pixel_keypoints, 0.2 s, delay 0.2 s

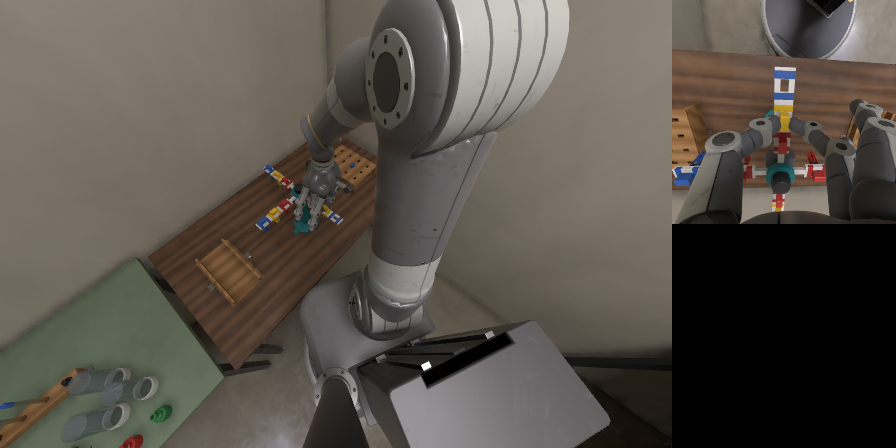R -39 -64 756, -2 57 82, -65 62 -44, 7, tips 0 -16 175, 30 95 177, 0 15 177, -30 94 176. Base. Camera 869, 0 -50 -86

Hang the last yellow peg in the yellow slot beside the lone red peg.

R486434511489470507486475513t500520491i500500500m500469485r500500500
